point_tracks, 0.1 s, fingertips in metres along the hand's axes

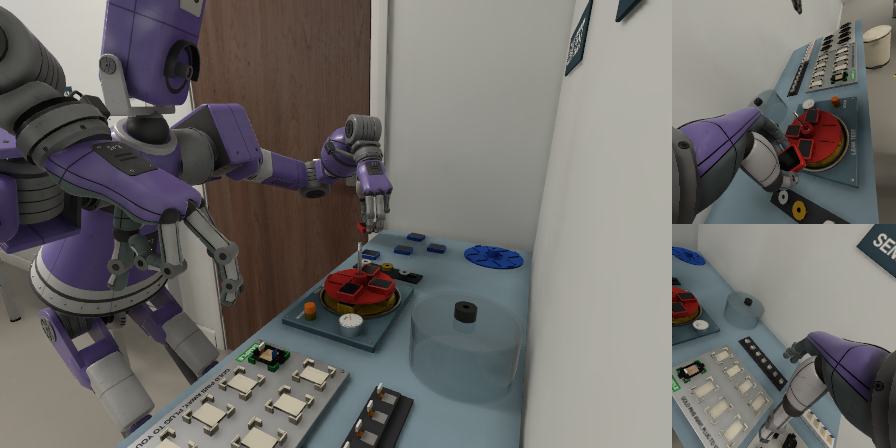R -156 57 342, 1 95 32, 99 4 -14, 96, tips 15 -12 123, 24 105 124, 6 106 125, -10 40 67. L 75 0 792, 3 95 31, -21 -30 93, 33, tips 16 -21 124, 23 -69 125, 6 -69 125, -10 -42 56. Base. Camera 1193, -2 -95 -31
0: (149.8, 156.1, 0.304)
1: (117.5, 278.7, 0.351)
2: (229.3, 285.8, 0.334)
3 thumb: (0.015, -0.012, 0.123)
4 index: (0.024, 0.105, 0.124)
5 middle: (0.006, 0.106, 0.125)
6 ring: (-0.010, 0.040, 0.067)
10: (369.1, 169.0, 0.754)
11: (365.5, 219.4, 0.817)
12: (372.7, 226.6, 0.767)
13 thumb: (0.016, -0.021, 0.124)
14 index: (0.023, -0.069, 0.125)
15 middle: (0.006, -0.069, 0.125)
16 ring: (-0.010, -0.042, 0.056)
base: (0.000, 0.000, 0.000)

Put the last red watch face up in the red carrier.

0: (149.7, 156.3, 0.304)
1: (117.5, 278.9, 0.351)
2: (229.4, 286.0, 0.334)
4 index: (0.023, 0.106, 0.124)
6 ring: (-0.010, 0.040, 0.066)
10: (358.4, 171.7, 0.729)
11: (358.3, 224.6, 0.784)
12: (358.4, 230.3, 0.748)
13 thumb: (0.016, -0.036, 0.121)
14 index: (0.023, -0.062, 0.123)
15 middle: (0.006, -0.060, 0.122)
